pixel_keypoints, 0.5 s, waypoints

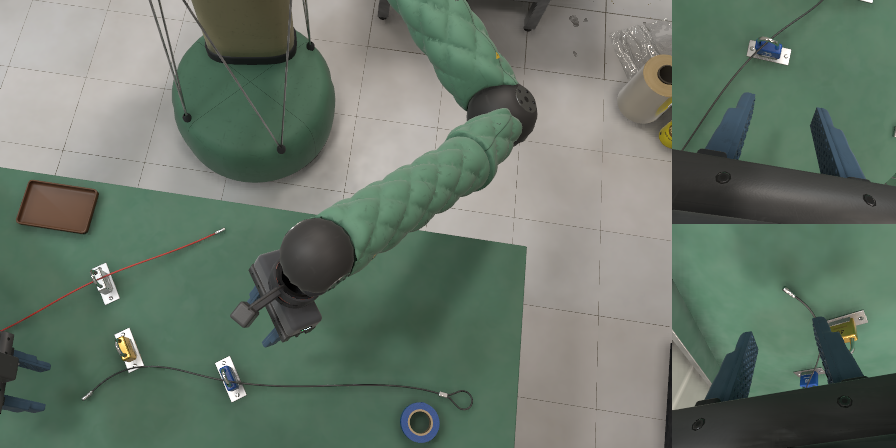R -446 243 889, 37 43 83, -10 -86 49, 50. L -107 141 866, -40 50 77, -45 -84 31, 50. Camera 1034, 1 -30 -96

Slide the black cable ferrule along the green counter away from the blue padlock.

R135712493196775494203705494 L454593500
